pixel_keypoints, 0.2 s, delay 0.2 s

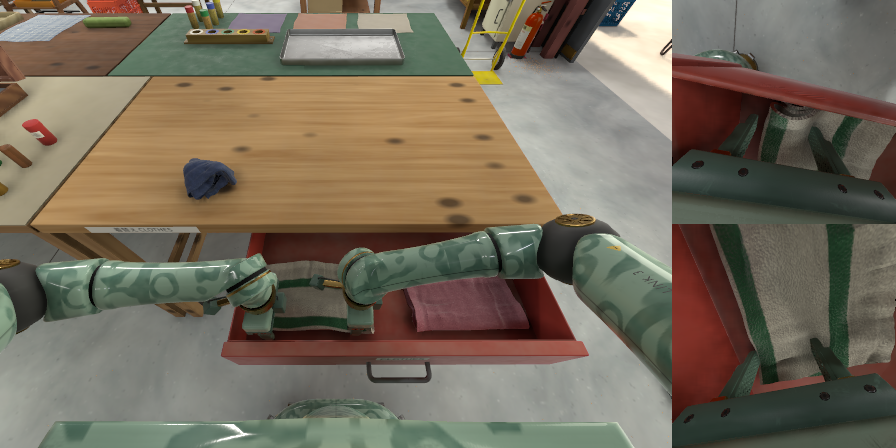R 43 208 604, -2 59 81, 1 -81 59, 71. L -147 213 597, -1 59 81, 0 -81 59, 71. Base. Head 0 54. Camera 1287, 0 -58 -81

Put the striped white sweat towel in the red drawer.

R523596475519661475517596484 L421600477437600485430665475 B500500500 E500500
